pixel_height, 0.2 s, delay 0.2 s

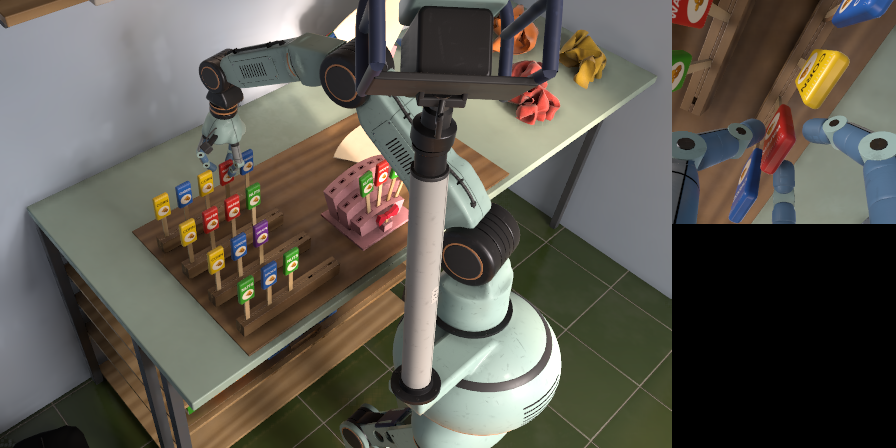R -190 1084 1196, -4 100 -4, -68 0 74, 34, tips 0 -25 147, 22 12 146, -21 12 146. Base. Camera 1242, 4 73 69, 100 -6 0

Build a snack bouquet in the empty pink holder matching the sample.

R223165155500500501492t500505500i496498500m504498500
